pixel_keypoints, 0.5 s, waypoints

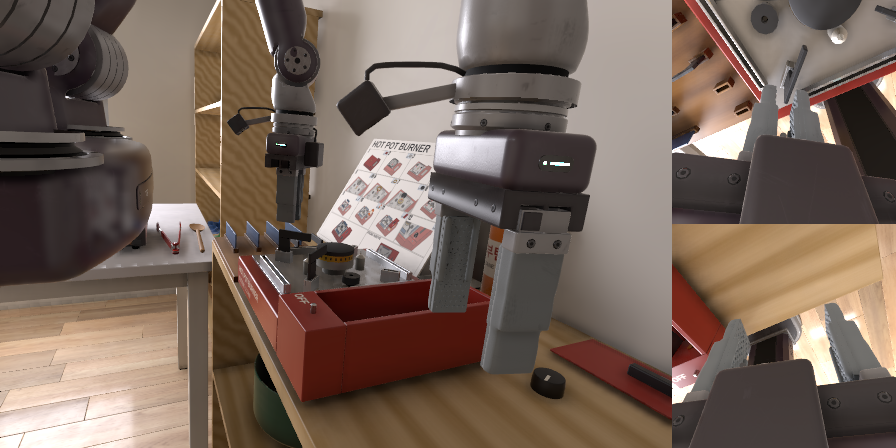R 93 64 262, -7 97 21, 16 22 -96, 69. L -75 -17 622, -8 97 22, -25 19 -95, 15. Base. Camera 262, 7 -97 -22

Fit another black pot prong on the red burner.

R666370502 L461372569461483566451476562 B500500500
